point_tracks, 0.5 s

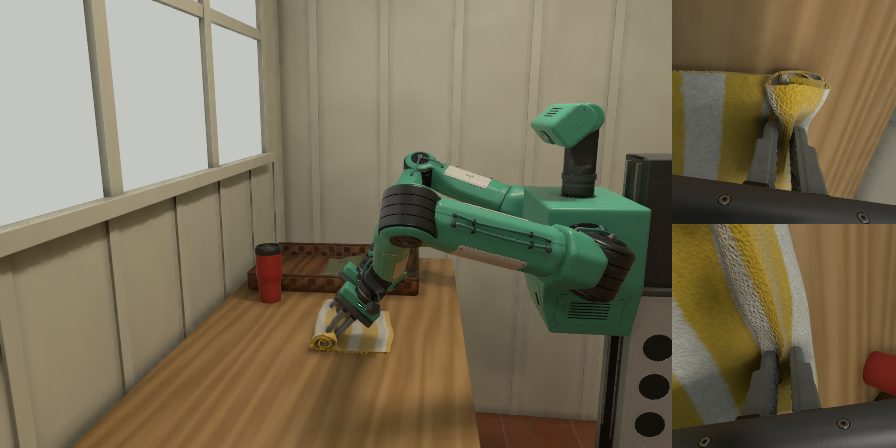R 1 231 1519, -65 73 23, -75 -65 -5, 11. L -7 269 1359, -64 73 25, -76 -65 -5, 12. Base. Camera 585, -1 -98 -21
0: (363.3, 275.1, 1.491)
1: (339.5, 308.7, 1.520)
2: (331.1, 301.6, 1.518)
10: (363.1, 296.5, 1.329)
11: (327.4, 325.7, 1.358)
12: (337.0, 333.8, 1.359)
base: (0.000, 0.000, 0.000)

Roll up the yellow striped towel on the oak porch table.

0: (363.6, 275.1, 1.491)
1: (344.2, 312.8, 1.521)
2: (325.7, 296.3, 1.518)
10: (363.7, 297.0, 1.329)
11: (321.6, 320.7, 1.356)
12: (342.4, 338.8, 1.360)
